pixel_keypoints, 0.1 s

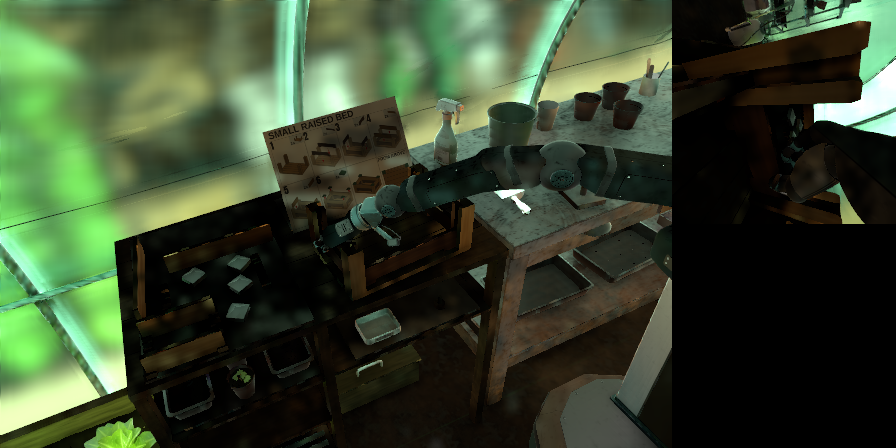R -14 51 1290, -21 25 94, -90 33 -29, 7, tips 15 36 124, 24 58 125, 7 58 125. Base. Camera 908, -10 -78 -62

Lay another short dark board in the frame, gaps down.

R504512500497525500491529501t500502499i500500500m500500500 B500500500
